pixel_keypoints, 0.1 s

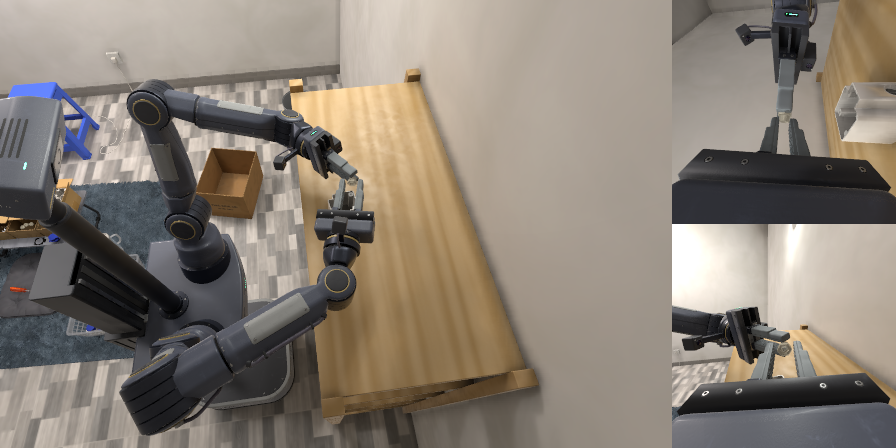R 32 -79 743, 14 -86 49, 98 5 -20, 27. L 32 -105 760, 66 58 -48, 17 51 84, 14. Camera 2034, 0 -50 -87

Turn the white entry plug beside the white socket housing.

R507518501510443497519443504 L479386500515430493514421508
